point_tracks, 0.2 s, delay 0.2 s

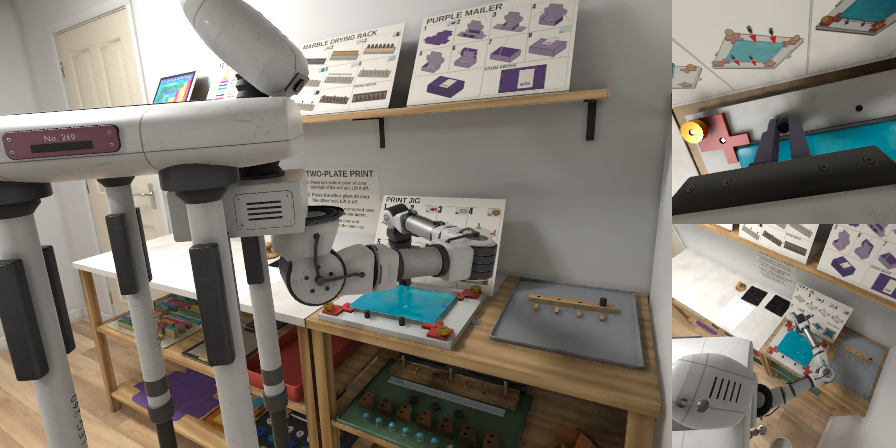R 216 180 1310, 17 91 39, 84 8 -54, 14. Base. Camera 1326, -7 -97 -23
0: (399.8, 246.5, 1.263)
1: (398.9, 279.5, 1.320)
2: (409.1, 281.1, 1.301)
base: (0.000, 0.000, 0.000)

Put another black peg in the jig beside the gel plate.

0: (399.8, 247.5, 1.264)
1: (396.9, 280.0, 1.324)
2: (411.2, 282.3, 1.298)
